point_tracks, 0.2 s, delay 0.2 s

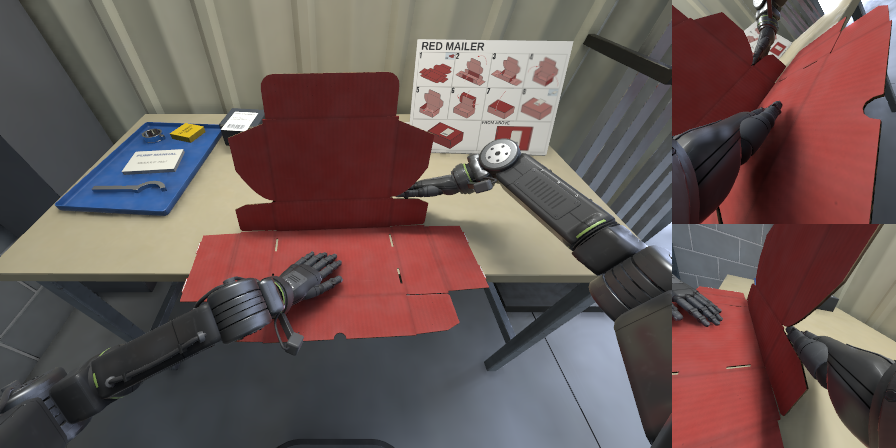R 176 -18 632, -34 84 43, -81 -49 32, 25, tips 46 87 62, 22 121 81, 4 128 86, -15 122 82, -34 103 73. L -45 146 556, 12 54 83, -56 73 -39, 25, tips 47 -87 62, 22 -121 82, 4 -129 85, -15 -121 83, -33 -105 70. Base. Head 0 47. Camera 1260, 0 -68 -73
0: (438.8, 166.6, 0.580)
1: (421.3, 220.1, 0.625)
2: (403.7, 210.6, 0.639)
3: (0.046, 0.087, 0.062)
4: (0.022, 0.121, 0.081)
5: (0.004, 0.128, 0.086)
6: (-0.015, 0.122, 0.082)
7: (-0.034, 0.103, 0.073)
10: (299.2, 272.4, 0.456)
11: (306.0, 305.3, 0.548)
12: (319.3, 286.5, 0.565)
13: (0.047, -0.087, 0.062)
14: (0.022, -0.121, 0.082)
15: (0.004, -0.129, 0.085)
16: (-0.015, -0.121, 0.083)
17: (-0.033, -0.105, 0.070)
base: (0.000, 0.000, 0.000)
head: (0.002, 0.822)

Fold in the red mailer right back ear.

0: (472.7, 182.3, 0.580)
1: (455.1, 231.7, 0.642)
2: (436.5, 223.5, 0.651)
3: (0.047, 0.087, 0.063)
5: (0.004, 0.130, 0.084)
7: (-0.034, 0.104, 0.070)
10: (301.0, 272.7, 0.465)
11: (307.9, 304.5, 0.555)
12: (316.9, 292.2, 0.569)
13: (0.047, -0.087, 0.063)
14: (0.023, -0.120, 0.082)
15: (0.005, -0.112, 0.099)
16: (-0.015, -0.118, 0.086)
17: (-0.034, -0.105, 0.070)
head: (-0.001, 0.822)
